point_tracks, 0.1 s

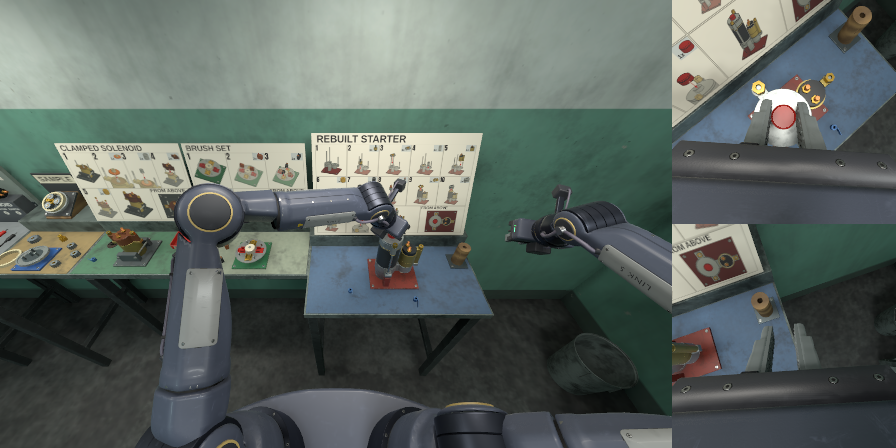R 475 39 648, 15 18 97, 97 18 -19, 21. L 170 21 723, 40 30 86, 70 50 -51, 26. Base. Head 0 45. Camera 749, 0 -71 -71
0: (546.1, 231.3, 0.531)
1: (506.5, 236.5, 0.652)
2: (523.8, 239.5, 0.644)
10: (383.0, 216.8, 0.619)
11: (399.1, 234.1, 0.711)
12: (386.4, 226.1, 0.734)
base: (0.000, 0.000, 0.000)
head: (0.002, 0.786)

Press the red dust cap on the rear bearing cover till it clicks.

0: (546.0, 231.4, 0.531)
1: (506.5, 236.5, 0.652)
2: (523.8, 239.5, 0.644)
10: (383.3, 216.2, 0.617)
11: (401.1, 234.5, 0.706)
12: (384.9, 224.3, 0.735)
